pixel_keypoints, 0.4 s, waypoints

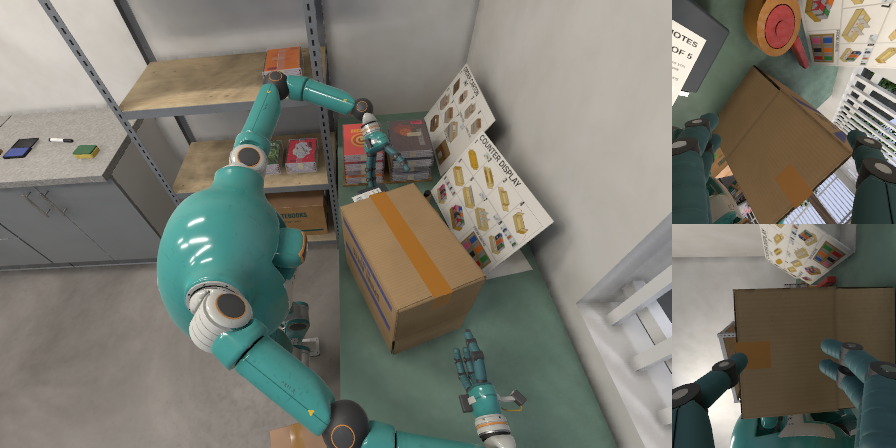R 294 277 771, -6 -73 68, 11 68 73, 74, tips 0 -46 145, 12 45 146, -12 44 146. L 172 -159 1118, 36 93 0, 65 -25 -71, 126, tips 0 74 146, 12 -73 147, -12 -73 147. Base. Camera 1015, -9 -63 -78

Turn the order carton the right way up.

R639758535624666540619686522t500511500i500491500m500491500 L523390517548422501529449493t500484500i500519500m500520500
